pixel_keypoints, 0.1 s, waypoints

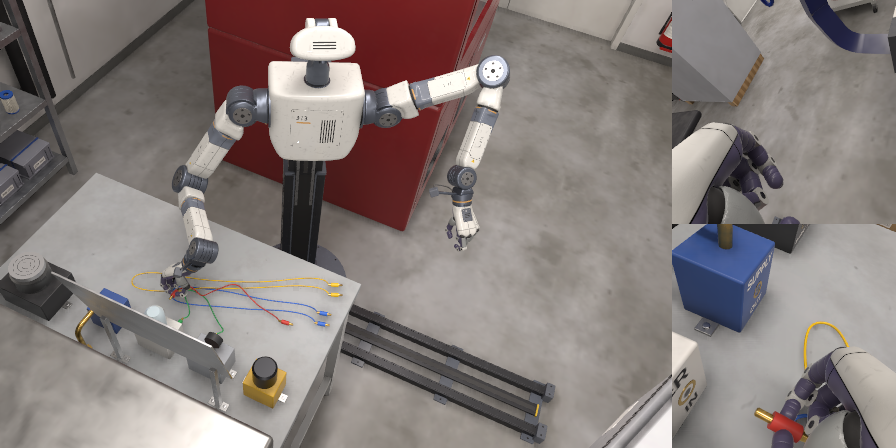R -512 229 1844, -7 87 49, -92 -25 31, 0, tips 18 35 105, 19 56 108, 6 45 63, -10 43 56, -22 42 51. L 374 61 1859, -18 64 75, -36 -75 56, 14, tips 18 -27 107, 17 -68 108, 7 -44 75, -10 -40 66, -22 -39 60. Base. Camera 1681, 9 -62 -78

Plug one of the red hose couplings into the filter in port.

R333568495339613500336611498t504523485i506475480m500500500r500500500l500500500 L628491500613523499616531502t500500500i500499500m500500500r500500499l500500500 B500500500
